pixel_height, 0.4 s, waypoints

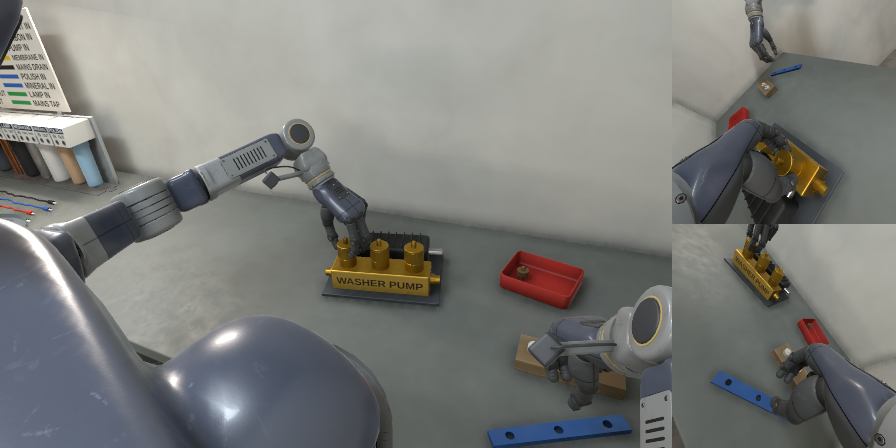R 248 499 375, 0 100 0, 0 0 100, 27, tips 15 26 124, 24 68 126, 6 68 125, -10 40 67, -21 39 60. L -34 493 733, 1 100 -1, -77 1 64, 30, tips 15 -24 124, 24 -69 125, 6 -70 124, -10 -42 56, -22 -41 51. Base. Camera 594, -6 51 86, 99 11 0

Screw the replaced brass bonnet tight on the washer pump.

R567385096500500500499t500500500i500500500m500500500r500500500l501500500 L345246102501480501487t500501500i500499500m500499500r500500500l501500500 B500500500
